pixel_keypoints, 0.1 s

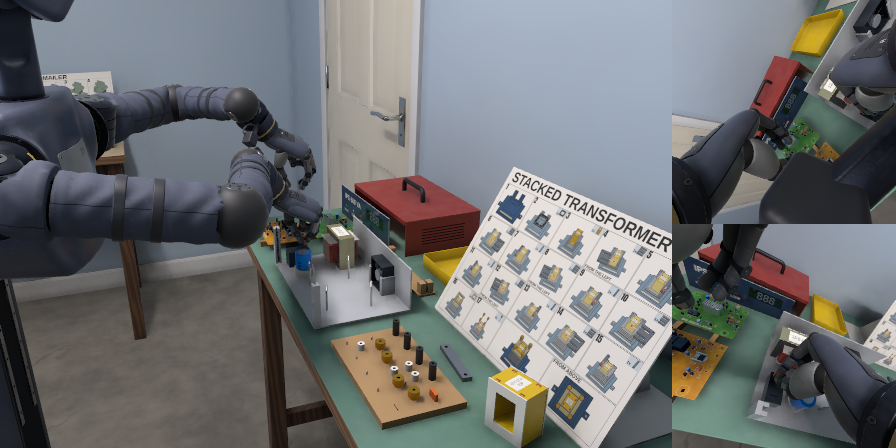R -70 30 1312, -1 82 58, 98 -11 16, 0, tips 15 40 123, 16 54 125, 6 45 63, -10 43 56, -22 42 51. L -95 -96 1395, 0 78 62, -100 5 -6, 17, tips 15 -31 124, 24 -63 126, 6 -62 125, -10 -40 66, -21 -39 60. Base. Camera 1397, -2 -93 -37

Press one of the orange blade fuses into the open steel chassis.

R466450500462521500472519500t505525488i506474486m500499500r500499500l501499500 L456369500451437500465436500t500500500i500500500m500500500r500500500l499500500 B500500500
